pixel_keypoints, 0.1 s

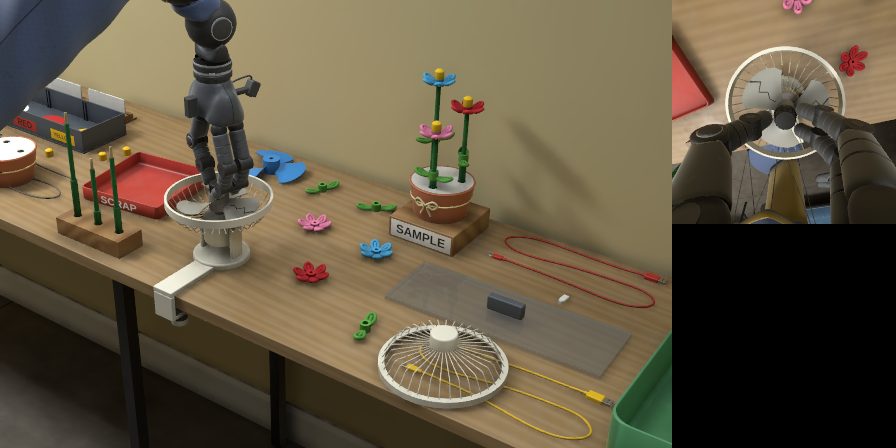R -193 -73 1679, -2 87 49, 60 40 -69, 29, tips 0 -27 176, 15 25 178, -15 25 178. Base. Camera 903, 1 -87 -49

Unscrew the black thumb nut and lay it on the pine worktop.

R379330500380422504383443497t500499500i500501500m500501500 B500500500
